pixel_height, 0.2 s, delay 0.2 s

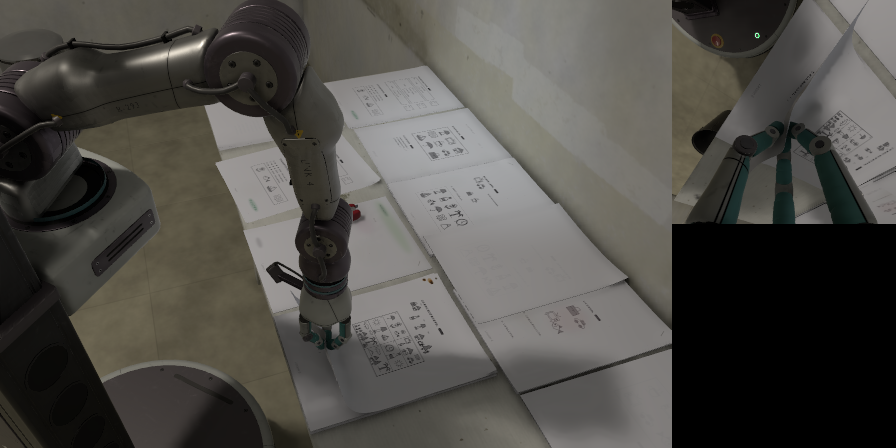R -11 716 506, 0 100 0, 89 0 46, 0, tips 0 -7 125, 5 3 125, -6 4 124. Camera 776, 0 69 73, 100 0 0

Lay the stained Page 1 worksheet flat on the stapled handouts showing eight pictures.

R320344051500500500504t500497498i504502498m498501499
